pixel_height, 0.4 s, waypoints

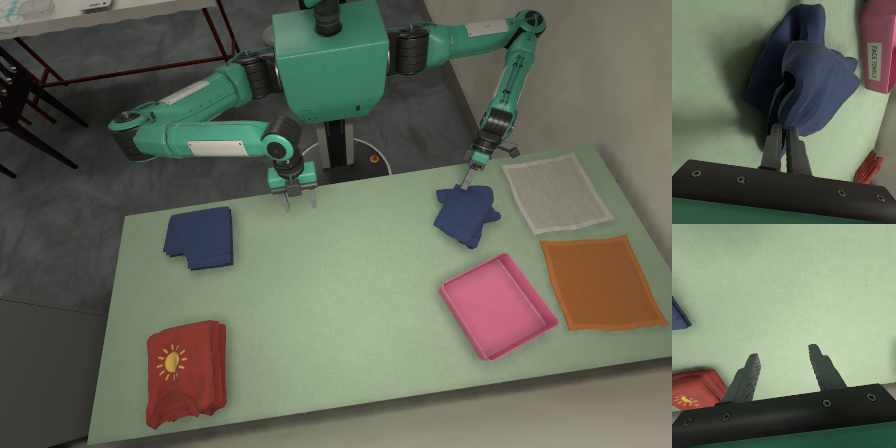R -138 694 365, 3 97 -25, 99 0 14, 59. L 375 890 524, -29 77 -57, -35 -64 -68, 7. Base. Camera 947, -6 91 40, 100 6 0

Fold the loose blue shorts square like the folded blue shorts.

R299204253500500500500 L464184057499500500493
